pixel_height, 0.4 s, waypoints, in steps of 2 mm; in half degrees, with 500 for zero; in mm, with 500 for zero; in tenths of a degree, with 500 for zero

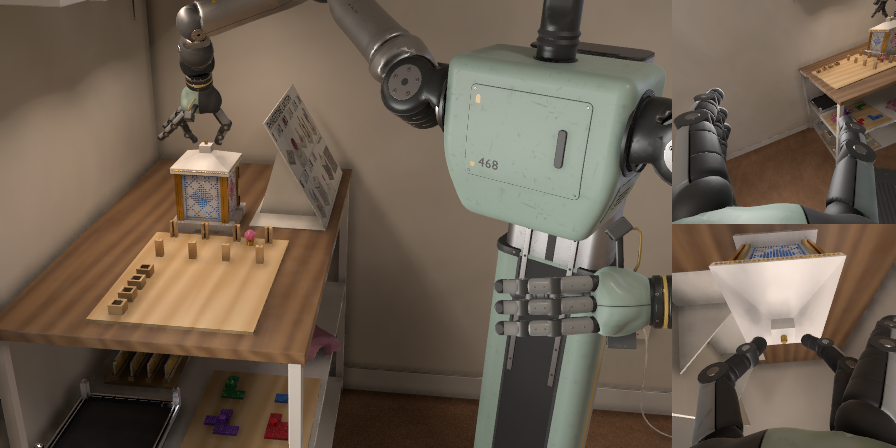R -299 499 1629, -1 94 33, -100 -4 8, 40, tips 0 -30 145, 23 101 131, 0 28 147, -23 101 130. L 225 418 739, -94 17 30, 35 35 87, 126, tips 0 76 145, 23 -74 147, 0 -74 147, -23 -74 147. Base. Camera 1536, 1 40 92, 100 -2 0

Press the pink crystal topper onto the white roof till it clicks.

R214139525498467499501t500500500i500502498m500500500r500502498 L516298559500500500500 B500500500
